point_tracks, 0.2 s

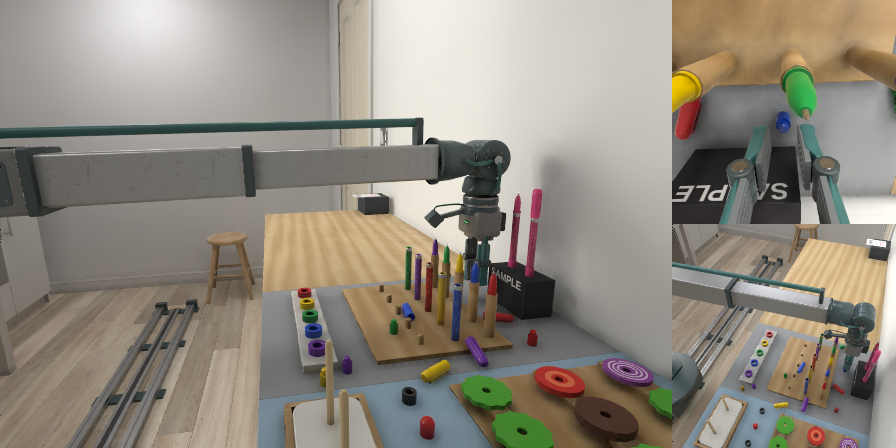R 276 102 744, 2 97 22, -18 -22 96, 22. Base. Camera 1141, -2 -97 -22
0: (478.4, 215.0, 0.717)
1: (480.2, 278.1, 0.724)
2: (468.9, 270.7, 0.764)
base: (0.000, 0.000, 0.000)

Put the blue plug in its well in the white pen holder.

0: (477.9, 222.6, 0.721)
1: (479.6, 285.3, 0.727)
2: (468.4, 277.7, 0.767)
